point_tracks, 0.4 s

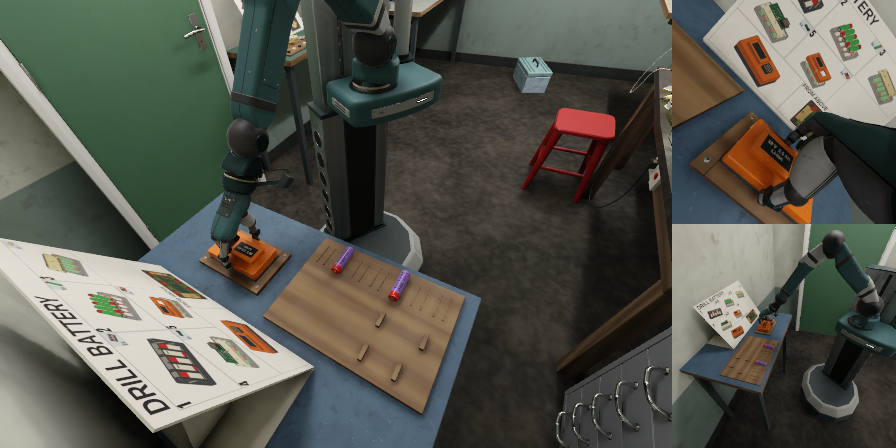R -201 58 645, 5 68 74, -52 64 -56, 47, tips 14 4 124, 16 87 125, 6 45 63. Base. Camera 522, -8 -69 -72
0: (223.4, 210.7, 0.557)
1: (251.9, 239.7, 0.664)
2: (230.1, 261.4, 0.627)
3: (0.014, 0.004, 0.124)
4: (0.016, 0.087, 0.125)
5: (0.006, 0.045, 0.063)
base: (0.000, 0.000, 0.000)

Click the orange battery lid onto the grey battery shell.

0: (223.6, 210.3, 0.555)
1: (249.8, 241.5, 0.658)
2: (233.1, 258.4, 0.629)
3: (0.016, 0.024, 0.123)
4: (0.017, 0.069, 0.124)
5: (0.006, 0.046, 0.063)
